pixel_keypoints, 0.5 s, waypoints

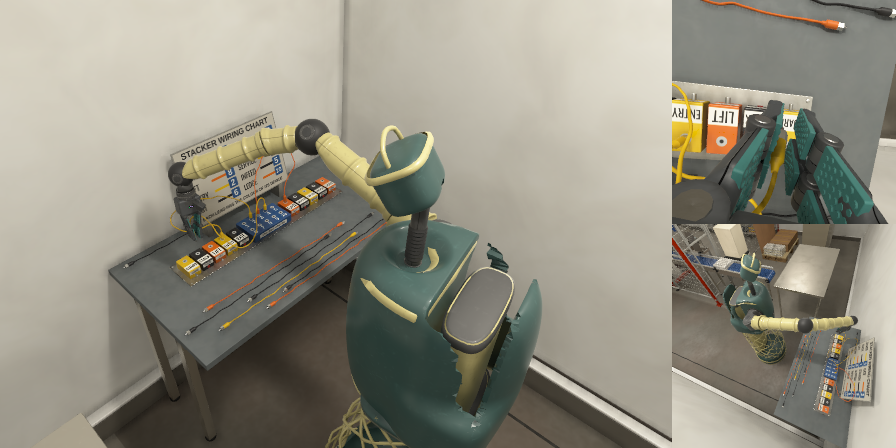R -515 32 1787, 6 88 48, -79 34 -51, 14. Base. Camera 2212, 1 -78 -63

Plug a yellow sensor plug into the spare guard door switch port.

R352509508352532526349536530
